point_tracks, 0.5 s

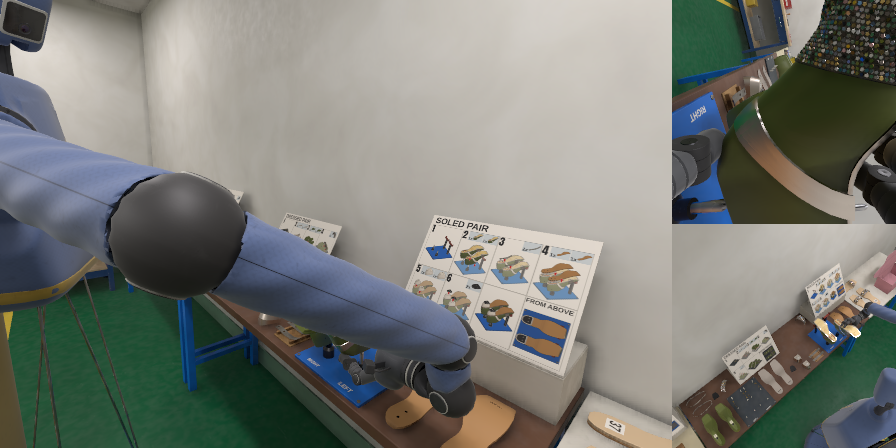R 33 255 758, -60 -9 79, 18 -98 3, 91, tips 0 -56 176, 15 59 178, -15 55 178. Base. Camera 537, 3 -98 -19
0: (387.4, 355.4, 0.663)
1: (344.9, 358.1, 0.756)
2: (353.7, 310.2, 0.760)
3: (0.000, -0.056, 0.176)
4: (0.015, 0.059, 0.178)
5: (-0.015, 0.055, 0.178)
base: (0.000, 0.000, 0.000)

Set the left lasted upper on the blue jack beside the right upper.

0: (386.8, 360.7, 0.665)
1: (345.1, 359.6, 0.759)
2: (352.8, 318.2, 0.762)
3: (0.000, -0.008, 0.164)
4: (0.015, 0.020, 0.172)
5: (-0.015, 0.016, 0.170)
